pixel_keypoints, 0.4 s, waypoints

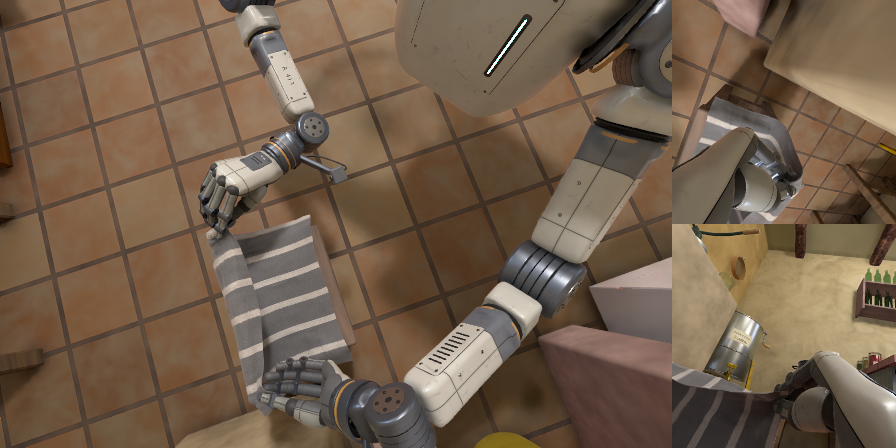R -186 6 561, -54 81 24, -43 -1 -90, 0, tips 16 48 123, 26 54 127, 6 44 124, -13 47 122, -28 49 109. L -96 251 507, -97 0 26, -25 -28 -93, 0, tips 14 -41 125, 23 -50 126, 4 -50 125, -12 -47 122, -28 -49 109. Camera 977, -1 -16 -99

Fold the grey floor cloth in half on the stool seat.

R426411511396504519388504520t503527486i493480491m499495497r500500500l500500500 L519772509439751529446748527t505467484i496519491m501508496r500499500l500501500
